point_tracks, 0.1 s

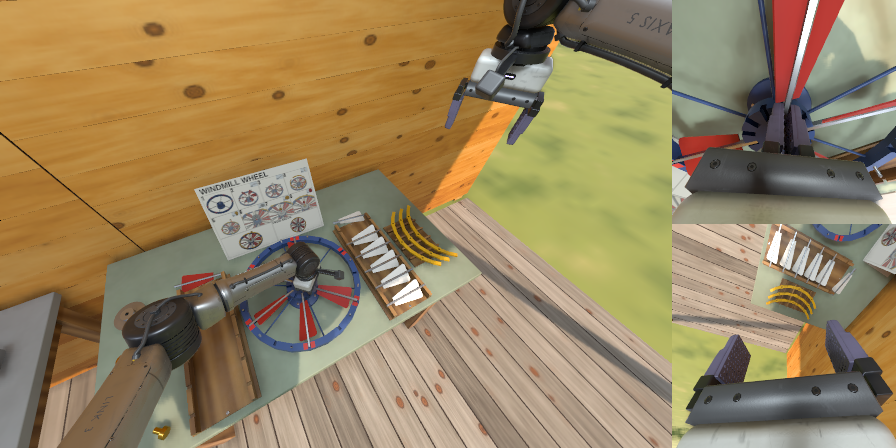R 260 -176 415, 0 62 78, -86 -39 32, 94. L -84 206 778, 5 63 77, -30 75 -60, 6. Base. Head -3 52. Camera 820, 0 -62 -78
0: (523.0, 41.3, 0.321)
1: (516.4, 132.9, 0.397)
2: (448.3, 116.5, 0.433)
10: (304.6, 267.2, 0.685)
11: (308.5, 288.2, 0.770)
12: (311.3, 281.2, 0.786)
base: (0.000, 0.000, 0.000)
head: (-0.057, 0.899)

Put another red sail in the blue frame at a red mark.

0: (523.0, 41.3, 0.321)
1: (516.3, 132.9, 0.397)
2: (448.3, 116.5, 0.433)
10: (304.5, 267.2, 0.687)
11: (308.5, 287.3, 0.774)
12: (310.6, 281.9, 0.786)
